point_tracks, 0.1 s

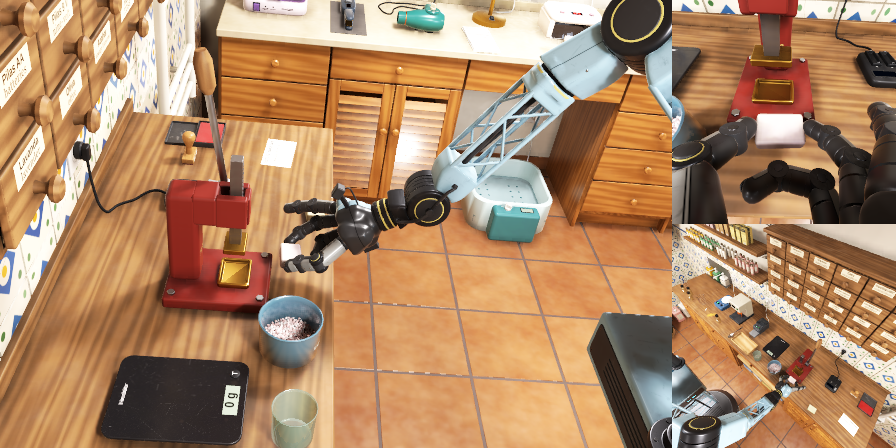R -79 50 1404, -90 35 26, -1 -60 80, 54, tips 0 -44 175, 30 103 172, 0 33 181, -30 -25 119. Camera 980, 10 -79 -60
0: (349.9, 226.8, 1.373)
1: (294.0, 260.6, 1.374)
2: (295.4, 236.7, 1.434)
3: (0.000, -0.044, 0.175)
4: (0.030, 0.103, 0.172)
5: (0.000, 0.033, 0.181)
6: (-0.030, -0.025, 0.119)

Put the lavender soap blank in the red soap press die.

0: (348.6, 232.1, 1.356)
1: (293.0, 263.8, 1.371)
2: (295.4, 243.7, 1.418)
3: (0.000, -0.033, 0.173)
5: (0.000, 0.019, 0.178)
